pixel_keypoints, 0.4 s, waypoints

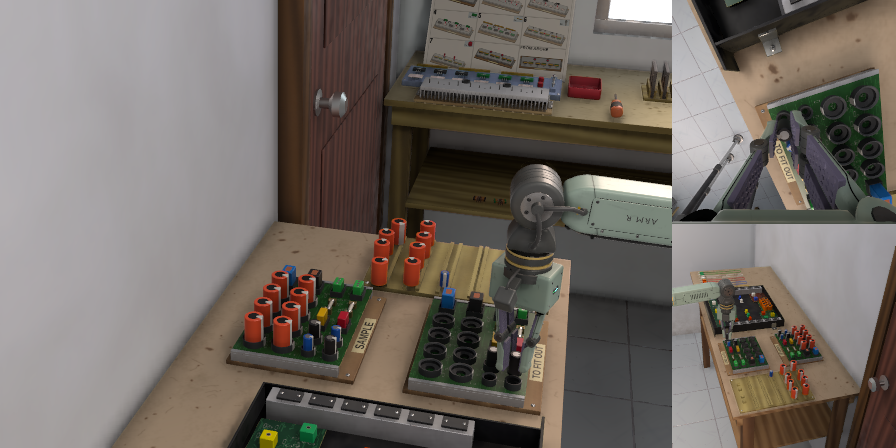R 254 186 1344, -3 90 43, -84 -25 48, 15. Base. Camera 809, 3 -90 -43

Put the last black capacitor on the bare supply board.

R685608508683720510669713505 B500500500
